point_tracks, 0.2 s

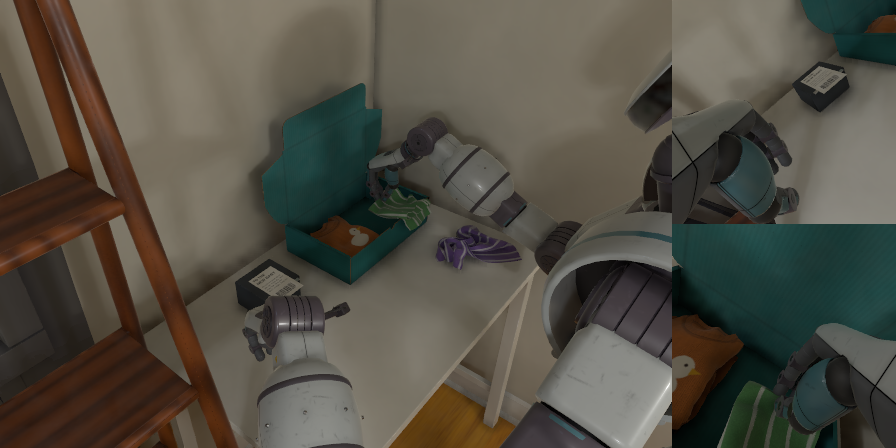R 135 -82 1640, 1 80 60, -77 -38 52, 0, tips 22 53 150, 31 70 154, 6 68 153. L -122 261 1105, -1 79 62, 61 50 -62, 29, tips 21 -33 153, 30 -83 154, 6 -83 154. Base. Camera 999, -1 -81 -58
0: (383.6, 158.7, 1.568)
1: (384.5, 196.0, 1.635)
2: (378.9, 193.6, 1.645)
3: (0.022, 0.053, 0.150)
4: (0.031, 0.070, 0.154)
5: (0.006, 0.068, 0.153)
10: (268.4, 314.4, 1.031)
11: (279.3, 364.7, 1.090)
12: (265.8, 348.6, 1.121)
13: (0.021, -0.033, 0.153)
14: (0.030, -0.083, 0.154)
15: (0.006, -0.083, 0.154)
base: (0.000, 0.000, 0.000)

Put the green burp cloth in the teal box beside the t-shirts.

0: (381.9, 162.6, 1.579)
1: (382.5, 199.3, 1.646)
2: (377.0, 196.8, 1.657)
3: (0.024, 0.067, 0.144)
4: (0.030, 0.057, 0.149)
5: (0.006, 0.065, 0.152)
10: (268.4, 314.4, 1.031)
11: (279.4, 364.8, 1.090)
12: (265.8, 348.5, 1.121)
13: (0.021, -0.034, 0.153)
14: (0.030, -0.082, 0.154)
15: (0.006, -0.082, 0.154)
